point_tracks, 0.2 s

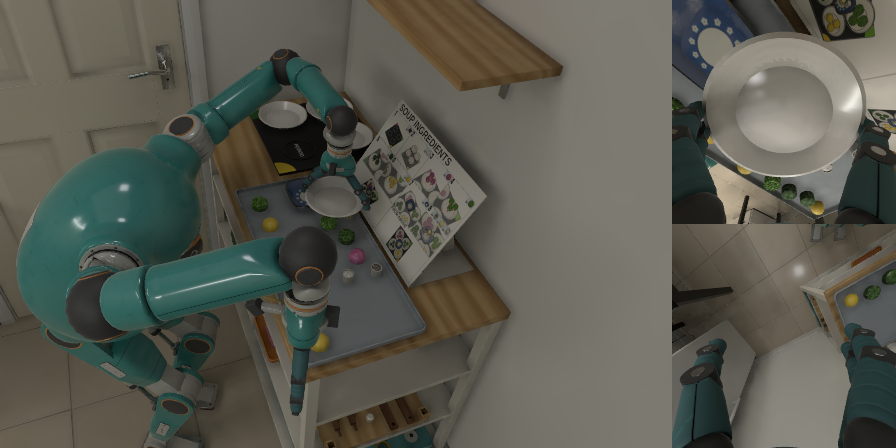R -49 206 831, -6 72 70, 10 -69 72, 126, tips 0 -75 146, 12 74 147, -12 74 147. L -1 -70 1426, -6 72 69, 91 32 -25, 126, tips 0 87 138, 12 -86 139, -12 -86 139. Base. Camera 1039, 7 -72 -69
0: (304.9, 311.0, 0.748)
1: (295.6, 403.1, 0.779)
2: (309.2, 319.4, 0.884)
3: (0.000, -0.075, 0.146)
4: (0.012, 0.074, 0.147)
5: (-0.012, 0.074, 0.147)
10: (337.7, 159.4, 1.343)
11: (360.7, 204.9, 1.408)
12: (309.5, 187.8, 1.445)
13: (0.000, 0.087, 0.138)
14: (0.012, -0.086, 0.139)
15: (-0.012, -0.086, 0.139)
base: (0.000, 0.000, 0.000)

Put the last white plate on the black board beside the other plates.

0: (304.8, 311.1, 0.748)
1: (295.5, 403.3, 0.779)
2: (309.1, 319.6, 0.884)
10: (330.5, 146.2, 1.379)
11: (353.1, 191.2, 1.444)
12: (303.2, 174.6, 1.480)
13: (0.000, 0.076, 0.144)
14: (0.012, -0.078, 0.143)
15: (-0.012, -0.079, 0.143)
